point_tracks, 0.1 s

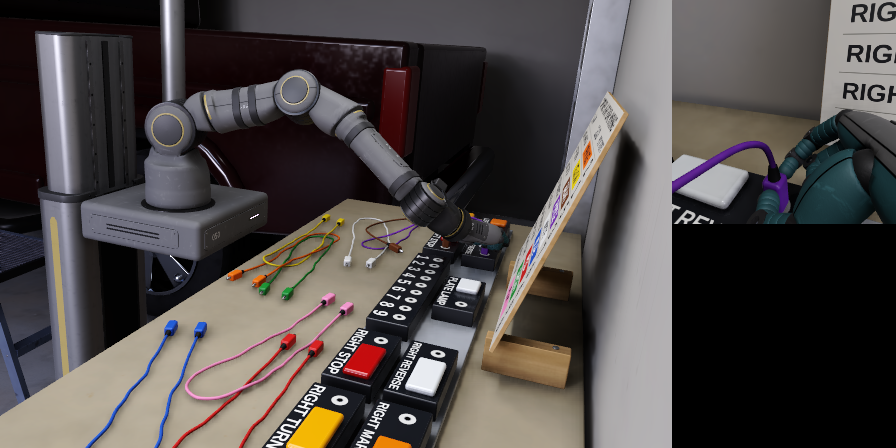R 303 47 1202, 24 43 87, 94 11 -32, 9, tips 18 23 91, 15 51 92, 5 37 53. Base. Camera 432, 6 -95 -29
0: (484.6, 220.4, 1.098)
1: (478.9, 245.6, 1.206)
2: (493.5, 247.4, 1.197)
3: (0.018, 0.023, 0.091)
4: (0.015, 0.051, 0.092)
5: (0.005, 0.037, 0.053)
base: (0.000, 0.000, 0.000)

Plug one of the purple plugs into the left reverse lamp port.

0: (483.8, 215.9, 1.069)
1: (476.6, 241.9, 1.178)
2: (494.6, 244.1, 1.167)
3: (0.015, 0.020, 0.091)
4: (0.014, 0.057, 0.092)
5: (0.005, 0.036, 0.058)
